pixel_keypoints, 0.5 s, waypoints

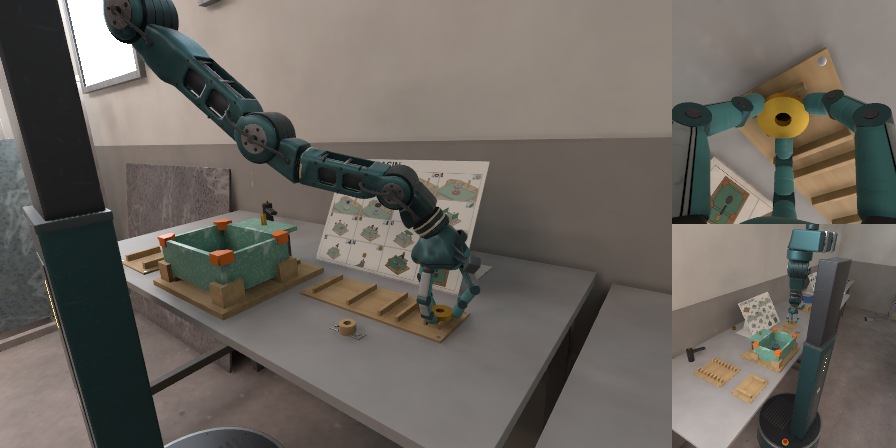R 191 158 722, 7 96 26, -98 1 21, 41, tips 0 -29 151, 25 14 151, -25 14 152. Base. Camera 383, -7 -96 -26

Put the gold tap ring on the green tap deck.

R589507519602598525577598514t500509497i489494496m512494495 B500500500
